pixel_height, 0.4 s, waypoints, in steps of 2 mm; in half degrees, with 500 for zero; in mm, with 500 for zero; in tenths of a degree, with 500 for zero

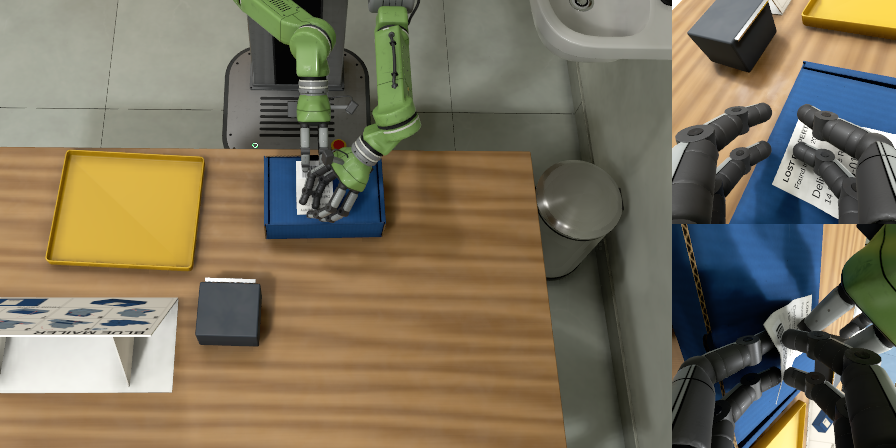R 16 1475 766, 3 62 -79, 2 -79 -62, 2, tips 18 -11 144, 18 6 143, -18 6 143, -18 -9 144. L 18 1475 672, -61 66 -45, -41 23 88, 20, tips 18 18 147, 18 -18 147, -18 -19 146, -18 16 146. Base. Camera 2399, 4 92 40, 100 -4 0

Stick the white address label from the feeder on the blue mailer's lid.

R312147465500500500503t501500501i500502502m500502502r500499501 L314209455501500499501t500500500i500500500m500500501r500518505 B500500500
